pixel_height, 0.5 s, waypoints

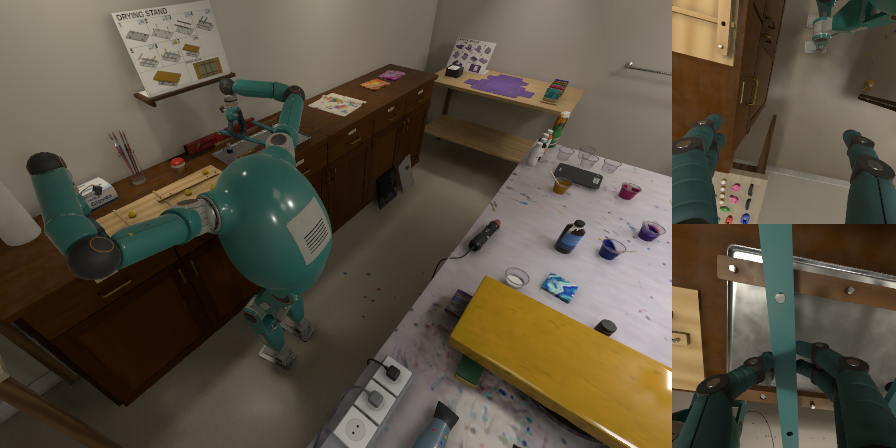R -477 748 1475, 1 100 0, 45 -1 89, 18, tips 0 -17 145, 12 18 146, -12 18 146. L -707 664 681, -1 100 1, 88 1 -48, 126, tips 0 75 145, 12 -74 146, -12 -74 147. Base. Camera 1007, 0 67 74, 100 0 0

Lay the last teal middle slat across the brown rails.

R250127258500525500486t500523489i500481492m500481492 L093234344499500500500i500500500 B500500500
